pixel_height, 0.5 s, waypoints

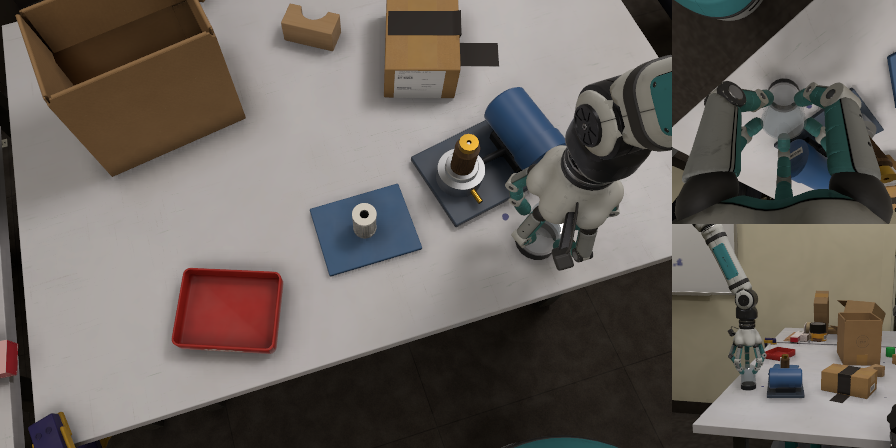R 239 714 296, 0 100 0, -29 0 96, 55, tips 0 -33 146, 31 -10 145, 21 28 146, -22 30 146, -34 -12 147. Camera 791, -6 92 39, 100 6 0

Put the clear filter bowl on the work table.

R556211108501534500512t500494500i506498500m503504500r497504500l495499500
